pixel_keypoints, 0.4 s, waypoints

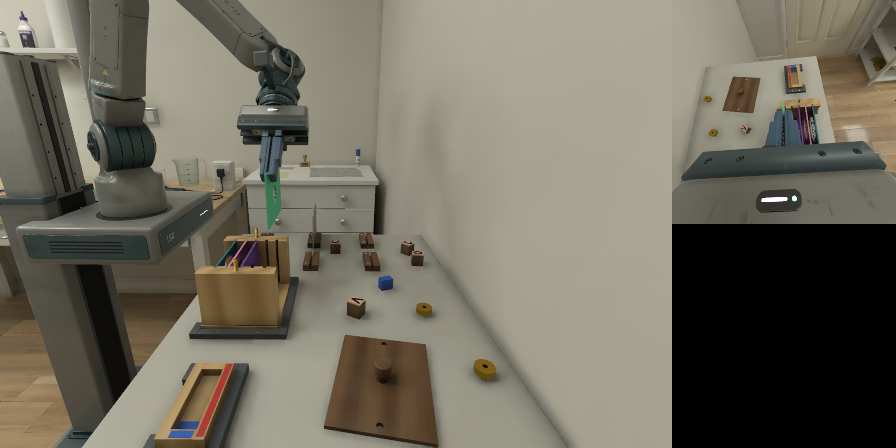R -103 -80 505, -1 89 -45, -100 -1 0, 2. Base. Camera 316, 1 -95 -32

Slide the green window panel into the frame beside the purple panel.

R424365437421460429409460429 B500500500
